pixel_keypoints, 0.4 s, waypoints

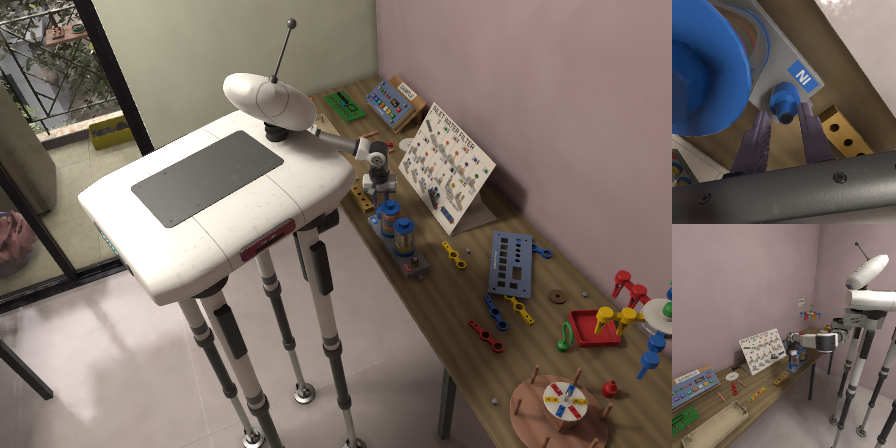R 158 -70 1820, 10 70 71, -99 -1 16, 28. Base. Camera 1334, -10 -71 -70

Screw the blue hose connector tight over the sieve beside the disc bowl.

R542430500548463508540475492 B500500500
